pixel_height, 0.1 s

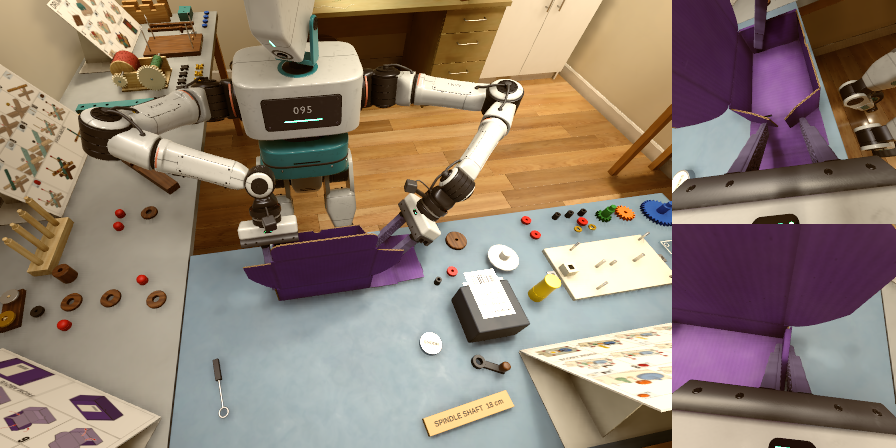R -136 733 355, 8 86 -50, -99 0 -17, 9. L 119 734 443, -61 76 -23, -17 17 97, 58. Base. Camera 771, 1 81 59, 100 -1 0

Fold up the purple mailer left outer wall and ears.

R278282038500498500491 L376252036499500499515 B500500500
